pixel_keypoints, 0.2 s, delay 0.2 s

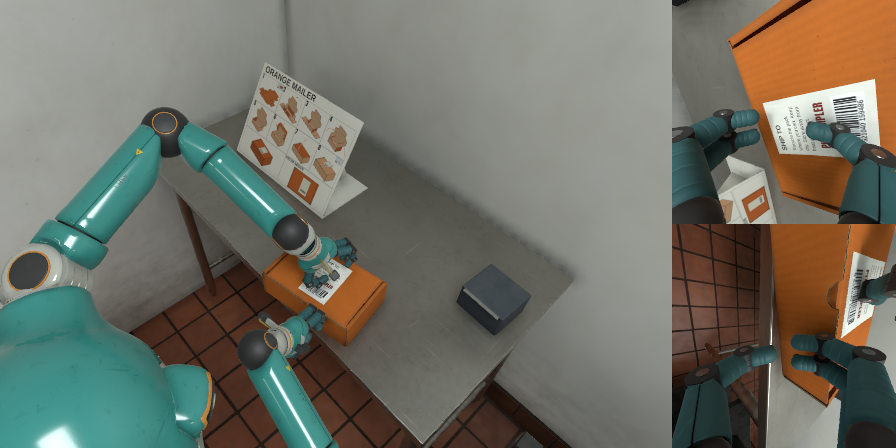R -52 241 1040, 39 6 92, 45 -88 -13, 14, tips 0 -16 130, 12 15 130, -12 15 130. L 1 112 1076, 38 41 83, -76 65 2, 45, tips 0 31 130, 12 -32 131, -12 -32 131. Base. Camera 972, 2 -67 -74

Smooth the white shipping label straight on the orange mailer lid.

R451668501473667501481644500t500500500i500501501m500501500 L473552496483593497507563496t500508501i500500500m500500500 B500500500
